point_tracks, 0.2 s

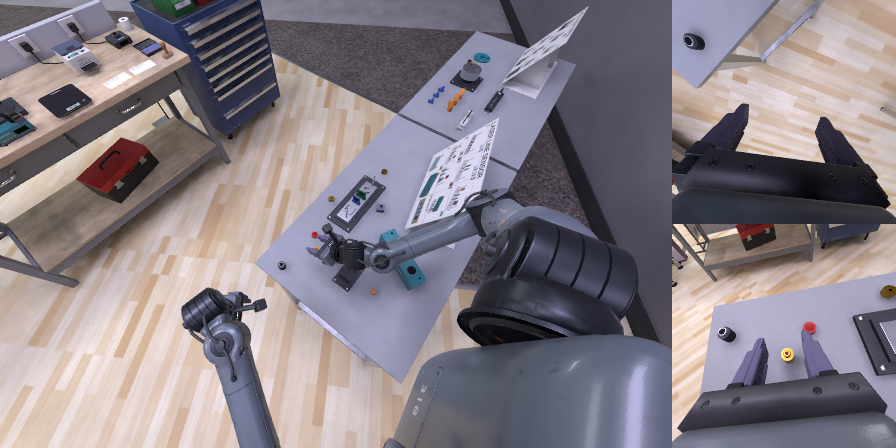R -68 72 897, -60 -10 79, 60 -71 37, 48. L -256 265 707, 3 44 90, 5 90 -44, 94. Base. Camera 895, 0 -47 -88
0: (336.1, 249.9, 0.802)
1: (309.1, 251.0, 0.885)
2: (321.4, 236.6, 0.910)
10: (223.5, 314.3, 0.599)
11: (239.4, 342.6, 0.681)
12: (244.1, 298.4, 0.732)
base: (0.000, 0.000, 0.000)

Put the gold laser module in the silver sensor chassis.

0: (336.2, 251.1, 0.813)
1: (309.4, 252.0, 0.896)
2: (321.6, 237.8, 0.921)
